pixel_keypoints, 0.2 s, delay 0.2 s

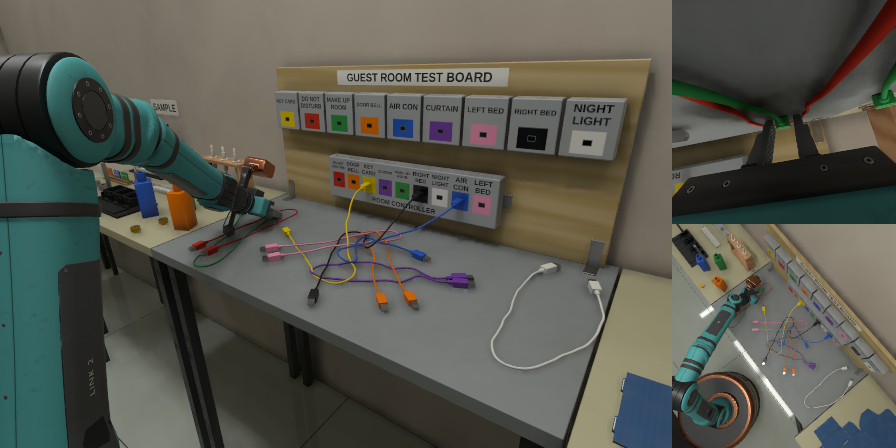R -180 -29 1190, 47 22 85, -84 -17 51, 26. Camera 446, -5 -92 -39

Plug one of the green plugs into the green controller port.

R410463497439482503434480492
